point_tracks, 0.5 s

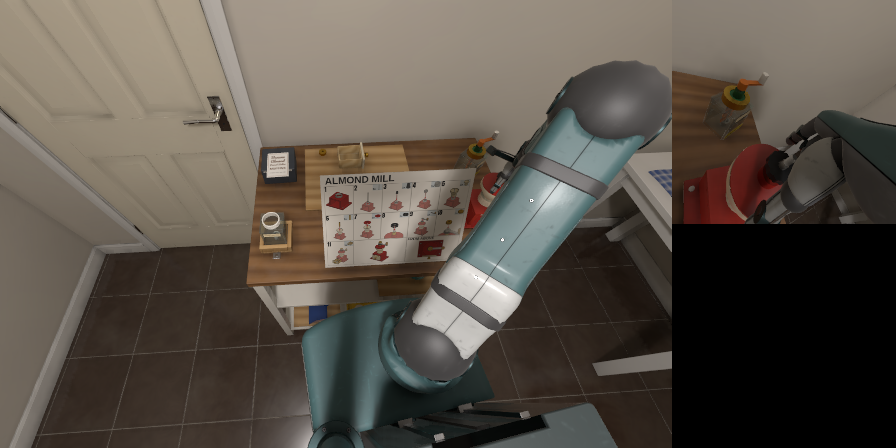R 498 -135 862, -6 46 89, 70 -61 36, 70, tips 16 -11 123, 15 104 124, 6 44 74. Base. Head -12 58. Camera 1702, 0 -52 -85
0: (529.2, 150.0, 0.756)
1: (495.4, 186.2, 0.846)
2: (510.4, 169.4, 0.879)
3: (0.016, -0.011, 0.123)
4: (0.015, 0.104, 0.124)
5: (0.006, 0.044, 0.074)
base: (0.000, 0.000, 0.000)
head: (-0.202, 1.019)

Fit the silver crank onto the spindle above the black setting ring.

0: (528.9, 127.5, 0.729)
1: (497.1, 165.3, 0.823)
2: (506.3, 153.7, 0.846)
3: (0.015, 0.011, 0.125)
4: (0.015, 0.083, 0.126)
head: (-0.200, 1.020)
